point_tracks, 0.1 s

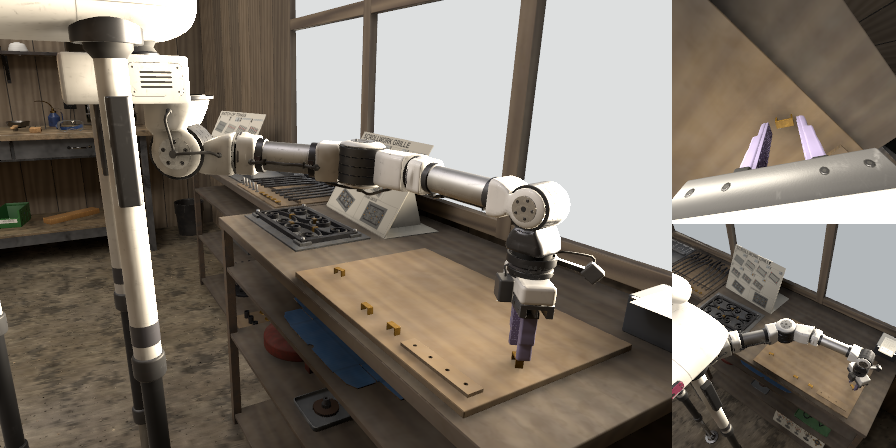R 287 188 752, -1 96 28, -10 28 -95, 36. Base. Camera 434, 1 -96 -28
0: (528.3, 272.0, 0.718)
1: (514.4, 334.7, 0.779)
2: (523.7, 353.3, 0.726)
base: (0.000, 0.000, 0.000)

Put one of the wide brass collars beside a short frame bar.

0: (527.4, 275.9, 0.720)
1: (513.6, 338.2, 0.781)
2: (522.8, 357.0, 0.727)
